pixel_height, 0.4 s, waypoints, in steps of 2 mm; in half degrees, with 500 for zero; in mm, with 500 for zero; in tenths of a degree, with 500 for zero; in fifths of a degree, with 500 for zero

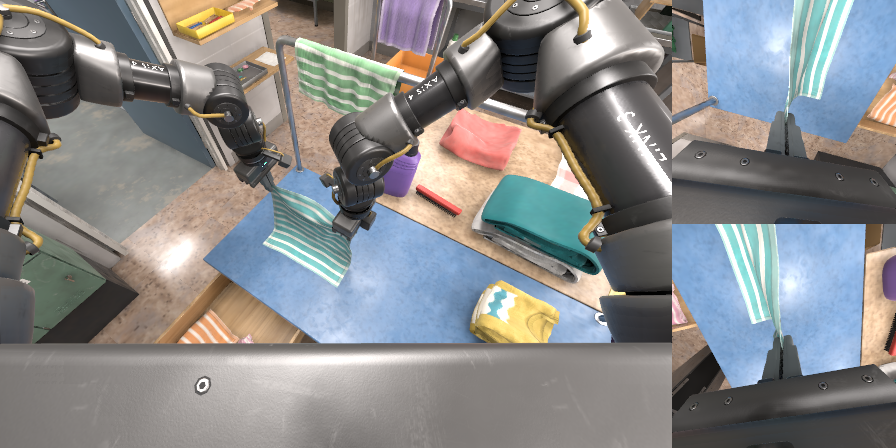R 41 546 321, 1 99 12, 53 -10 84, 2. L -186 546 465, 6 99 10, -53 12 -84, 2. Base. Head 0 58. Camera 1624, 0 85 53, 100 0 0

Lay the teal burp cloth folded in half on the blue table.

R360228501517500489502 L286188501519501487502 B500500500 E500500
